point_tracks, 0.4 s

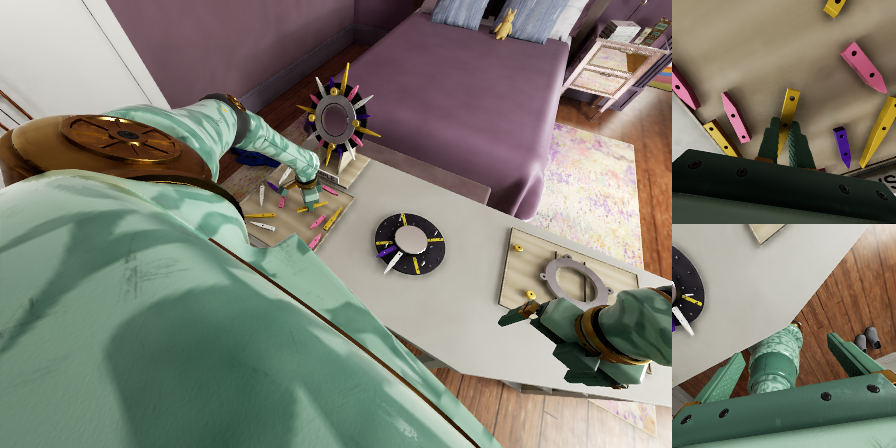R 361 220 430, 0 55 84, 67 62 -40, 110. L -96 -67 880, -1 54 84, -33 -80 51, 13. Base. Head 48 57. Camera 737, 0 -54 -84
0: (598.6, 335.6, 0.329)
1: (502.3, 317.4, 0.456)
2: (575.9, 377.7, 0.403)
10: (305.8, 182.4, 0.779)
11: (307.6, 201.4, 0.888)
12: (310.0, 208.3, 0.871)
base: (0.000, 0.000, 0.000)
head: (0.835, 0.996)

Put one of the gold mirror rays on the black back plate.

0: (598.7, 335.8, 0.329)
1: (502.3, 317.5, 0.456)
2: (576.0, 378.0, 0.403)
10: (314.0, 177.3, 0.734)
11: (316.8, 199.4, 0.840)
12: (315.5, 203.9, 0.830)
